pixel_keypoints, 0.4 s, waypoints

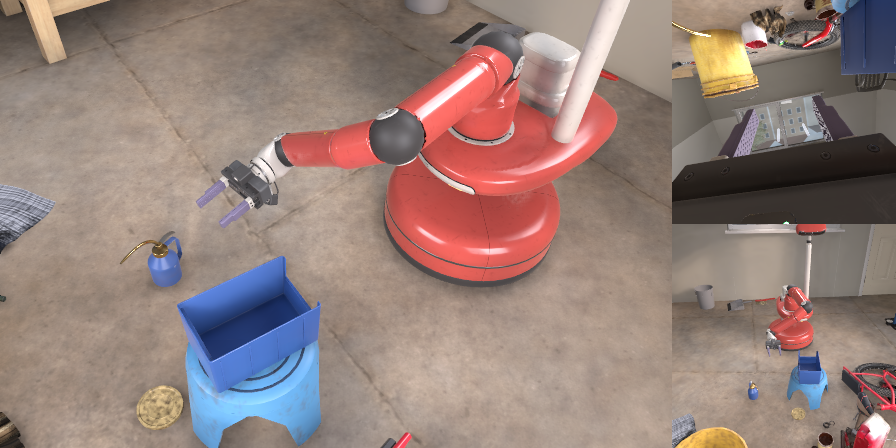R -265 -27 1269, -70 64 -32, 71 55 -44, 69. Camera 1252, 3 -69 -73

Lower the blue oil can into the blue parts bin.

R377411563339461594363488598
